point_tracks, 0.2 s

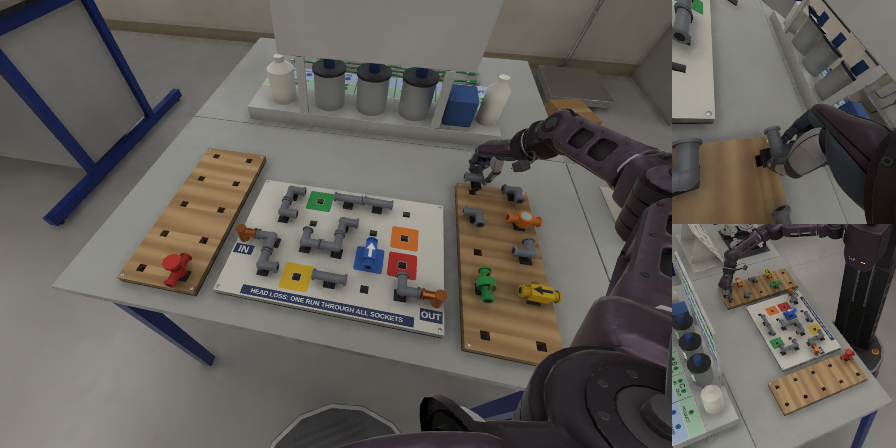R 340 -114 723, 0 61 79, -56 -66 51, 13, tips 13 21 105, 12 56 105, 6 37 60, -8 35 53, -18 33 48. Base. Head -18 53. Camera 560, 0 -61 -80
0: (499.8, 132.6, 0.628)
1: (483.7, 179.2, 0.715)
2: (472.7, 171.2, 0.731)
3: (0.013, 0.021, 0.105)
4: (0.012, 0.056, 0.105)
5: (0.006, 0.037, 0.060)
6: (-0.008, 0.035, 0.053)
7: (-0.018, 0.033, 0.048)
base: (0.000, 0.000, 0.000)
head: (-0.320, 0.917)

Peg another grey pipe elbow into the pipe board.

0: (500.5, 121.1, 0.603)
1: (481.8, 169.1, 0.693)
2: (474.3, 164.6, 0.703)
3: (0.013, 0.026, 0.104)
4: (0.013, 0.052, 0.105)
5: (0.006, 0.037, 0.059)
6: (-0.009, 0.034, 0.053)
